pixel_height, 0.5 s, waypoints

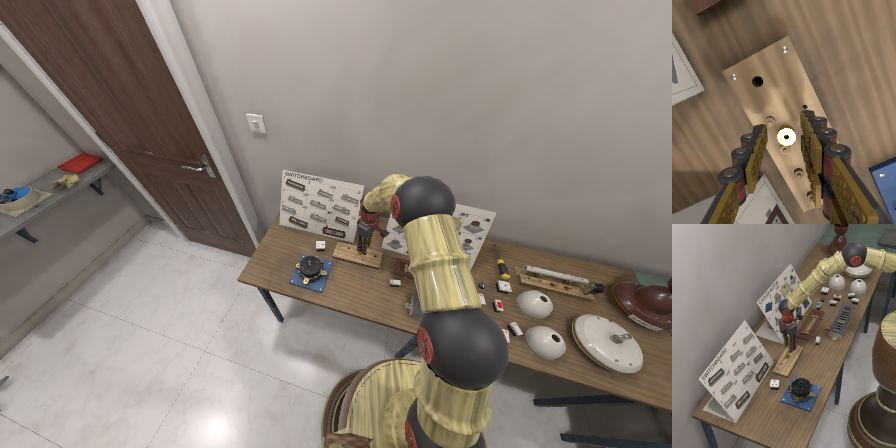R 137 867 587, 2 100 -2, -66 -1 -75, 34. Base. Camera 958, 0 77 64, 100 0 0

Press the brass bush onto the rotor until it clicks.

R359246069502482502500 B500500500
